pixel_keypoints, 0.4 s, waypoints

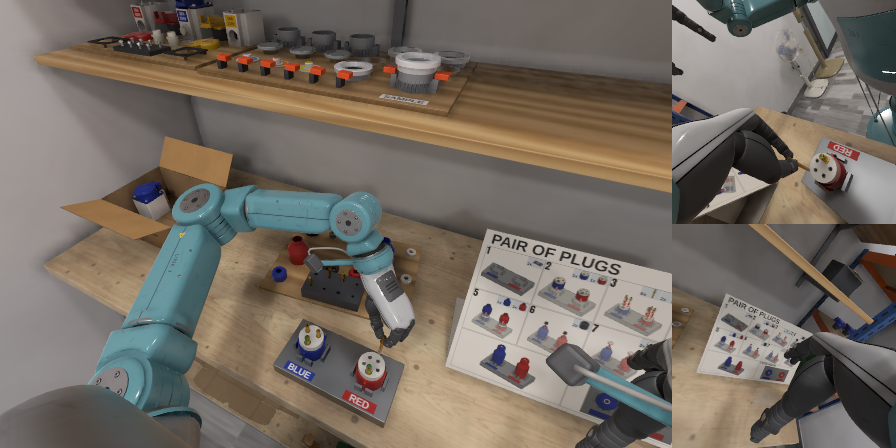R 266 170 303, 1 66 75, 80 -46 39, 96, tips 15 -12 123, 21 106 124, 4 106 125. L 84 196 557, 0 76 65, -62 -51 60, 0, tips 15 -37 124, 16 -54 126, 7 -45 63. Base. Camera 668, 0 -76 -65

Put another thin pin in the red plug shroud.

R880705501749835504806709501 L554610502542665504552681499t501496499i501505498m500501502 B500500500
